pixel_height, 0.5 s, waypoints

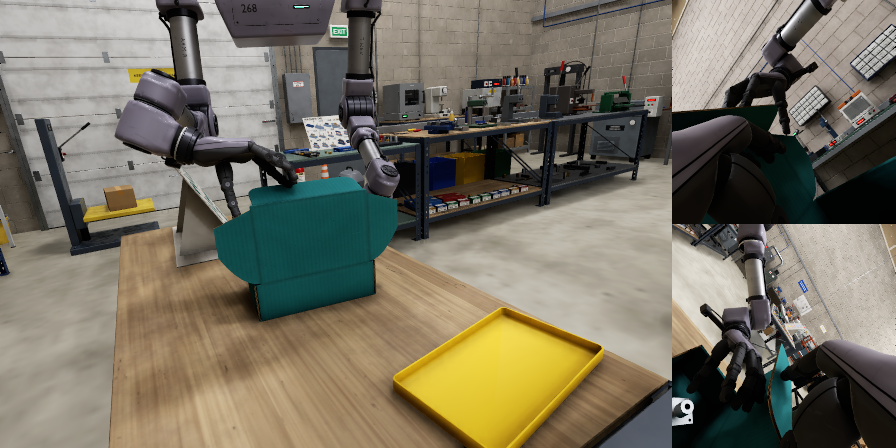R -142 145 660, 49 86 -16, 81 -39 44, 96, tips 15 -12 123, 26 102 126, 5 107 125, -16 106 122, -39 101 104. L -82 256 728, -54 59 -60, 40 81 43, 96, tips 15 12 123, 26 -106 124, 5 -106 125, -16 -106 122, -40 -101 102. Base. Camera 378, -2 30 95, 100 7 0

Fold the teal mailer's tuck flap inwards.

R235189253509499504500t500500500i500504499m500500500r500499500l499501499 L341224133515516485500t500500500i500501500m500500500r500500500l500499500 B500500500
